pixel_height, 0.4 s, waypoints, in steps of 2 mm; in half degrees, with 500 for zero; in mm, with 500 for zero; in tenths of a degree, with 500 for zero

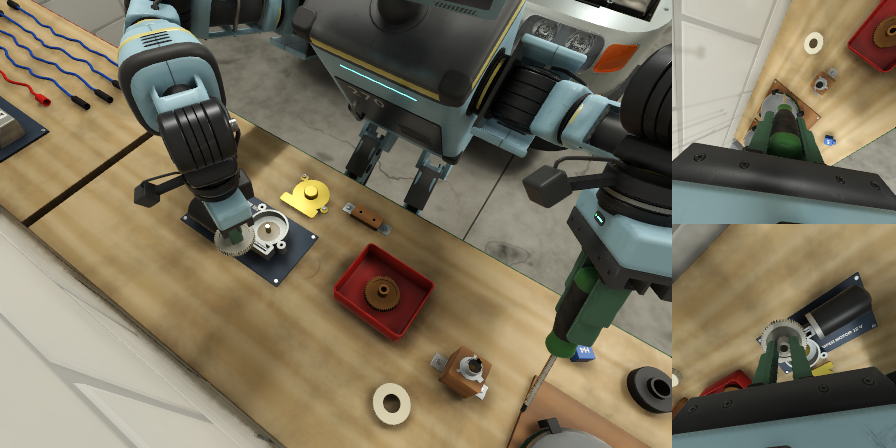R -152 523 311, -2 100 -1, -56 0 83, 17. L 246 352 116, -8 88 -47, 25 48 84, 29. Base. Camera 1494, 3 85 53, 100 -3 0

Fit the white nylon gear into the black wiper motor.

R260207480501500499483 L576317571500500500471
